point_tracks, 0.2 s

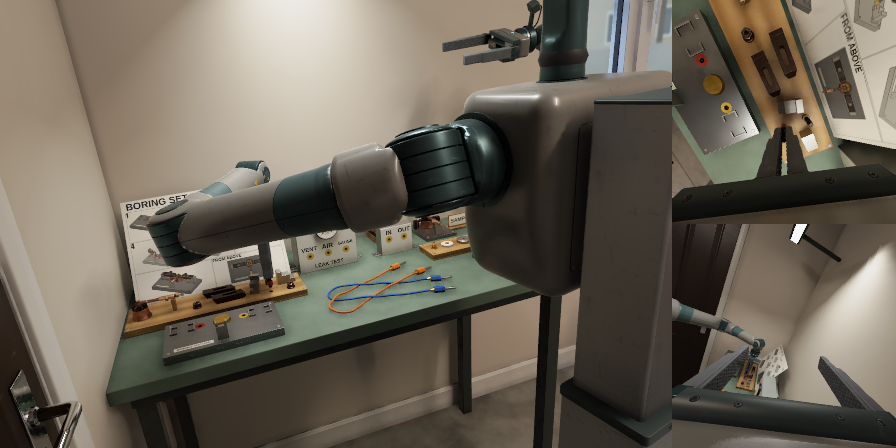R 316 -447 1167, -98 21 -8, -18 -55 81, 128. L -177 126 1165, 10 94 32, -6 -31 95, 8. Base. Camera 546, -10 -94 -32
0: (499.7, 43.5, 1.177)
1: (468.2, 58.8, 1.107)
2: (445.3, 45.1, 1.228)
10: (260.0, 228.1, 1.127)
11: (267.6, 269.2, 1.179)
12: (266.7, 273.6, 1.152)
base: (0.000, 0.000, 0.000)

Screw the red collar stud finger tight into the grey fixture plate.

0: (499.7, 43.6, 1.177)
1: (468.2, 58.9, 1.108)
2: (445.3, 45.2, 1.228)
10: (259.4, 224.3, 1.123)
11: (266.9, 266.2, 1.171)
12: (266.3, 269.4, 1.152)
